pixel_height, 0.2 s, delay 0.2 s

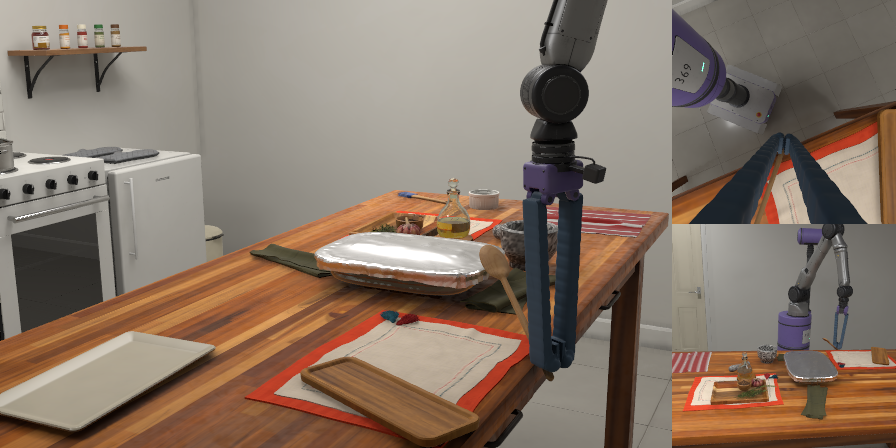R 335 509 1273, 3 100 -1, -86 2 -50, 0. Camera 532, 0 22 97, 100 2 0

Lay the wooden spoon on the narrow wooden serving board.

R550351025500500500500
